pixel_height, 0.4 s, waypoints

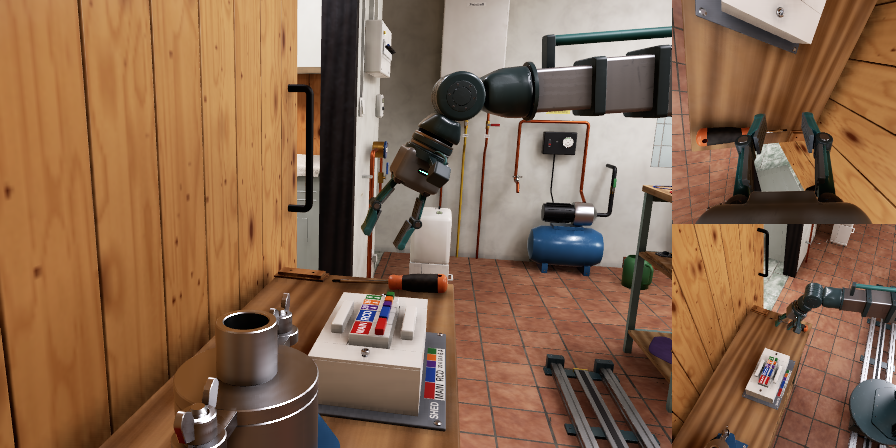R 79 185 811, -43 90 2, -90 -42 -16, 46. Camera 309, 0 21 98, 100 -2 0

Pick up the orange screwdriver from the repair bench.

R396219131562421523510
